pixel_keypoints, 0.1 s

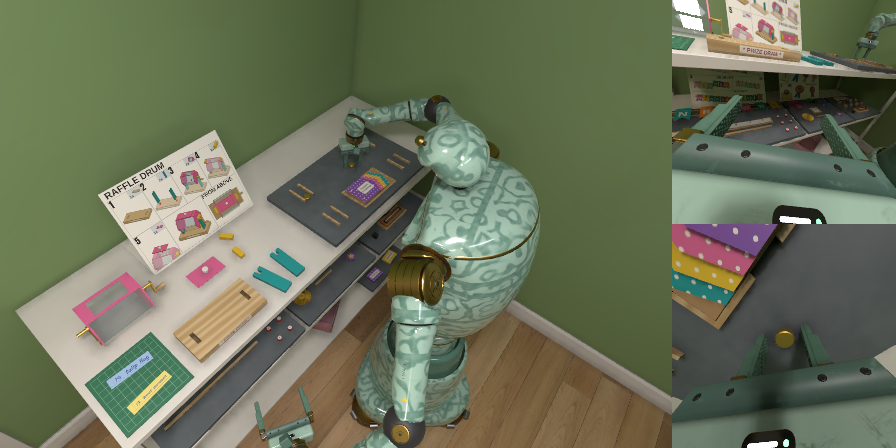R 64 -241 1671, -5 66 75, -96 19 -22, 46. L -151 472 1116, -36 -67 65, 93 -22 29, 110. Base. Camera 1132, 4 -66 -75

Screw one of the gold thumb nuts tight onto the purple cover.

R517373501519408499510411503 L456827500 B500500500
